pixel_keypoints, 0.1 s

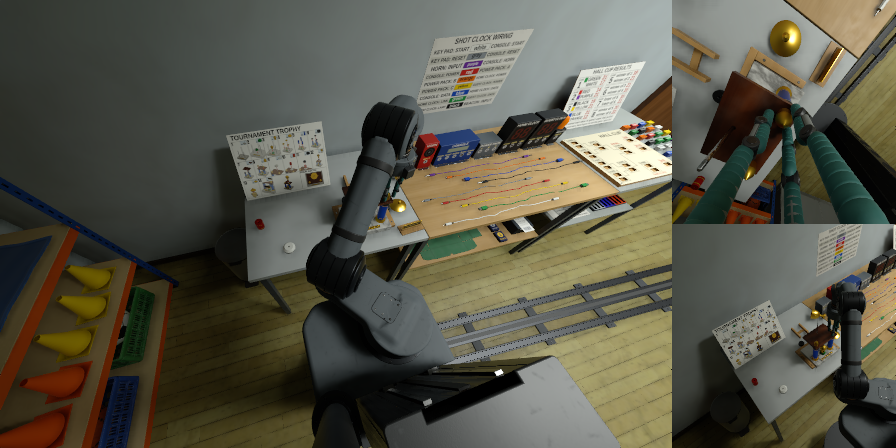R 199 -116 867, 0 55 83, 100 2 -2, 32. Base. Head -17 56. Camera 1612, 0 -56 -83

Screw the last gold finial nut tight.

R557420502542456497558453505 B500500500
